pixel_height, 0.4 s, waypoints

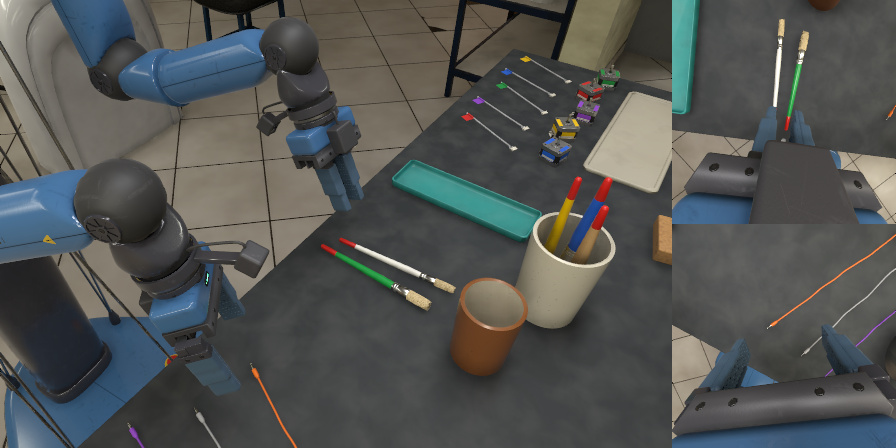R -127 509 327, 28 96 -4, 9 -7 -99, 94. L 14 491 566, 34 91 -26, -61 0 -79, 22. Camera 606, 0 69 72, 100 0 0

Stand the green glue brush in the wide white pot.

R227343097 L322220060500503501500
